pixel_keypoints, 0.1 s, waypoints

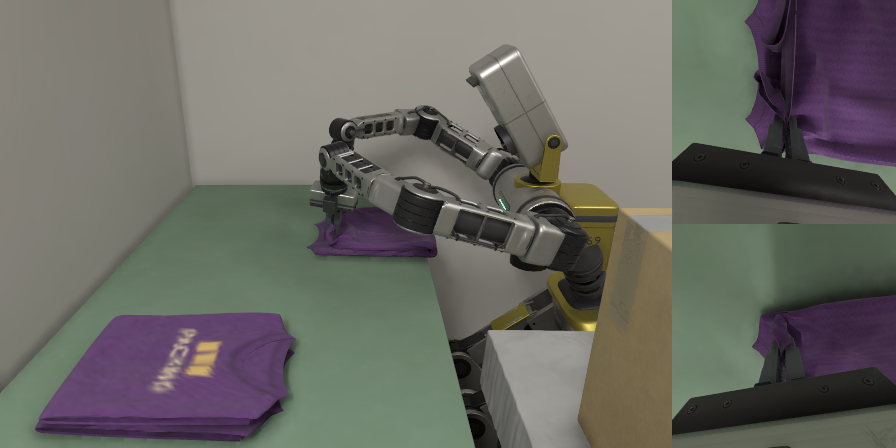R 6 -57 1493, -7 95 32, 100 7 1, 6. L -6 9 1335, -2 79 62, 96 18 -20, 6. Base. Camera 1371, -2 -92 -38

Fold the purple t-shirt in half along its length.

R503412503494473503507474503 L495452503502511502490508504 B499500500
